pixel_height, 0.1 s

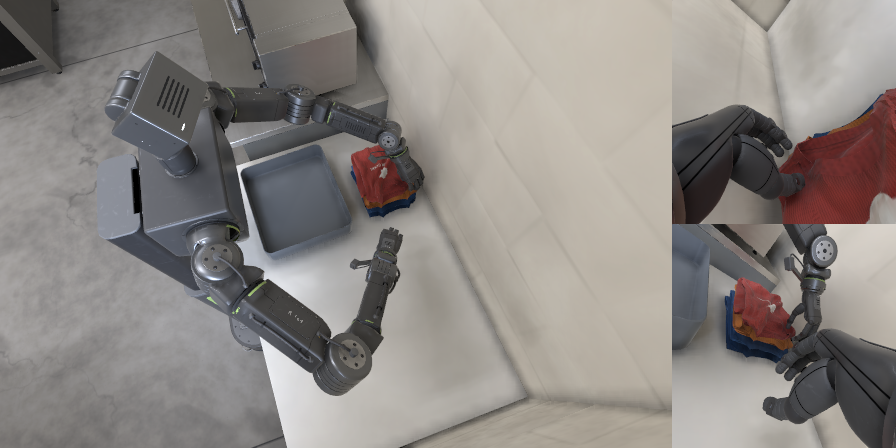R 96 1075 397, 7 97 25, 27 -26 93, 29, tips 13 19 104, 18 60 105, 3 60 105, -10 61 102, -23 62 92. L 186 1115 626, 14 98 10, -57 0 82, 29, tips 13 -19 104, 18 -60 105, 4 -60 105, -11 -60 102, -23 -62 91. Base. Camera 1208, -5 92 40, 100 5 0

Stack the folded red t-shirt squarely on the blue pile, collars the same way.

R384242133500500500499t500499500m500500500r500499500l500500500 L406183085500500500501t500500500i500500500m500500500r500500500l500500500 B500500500
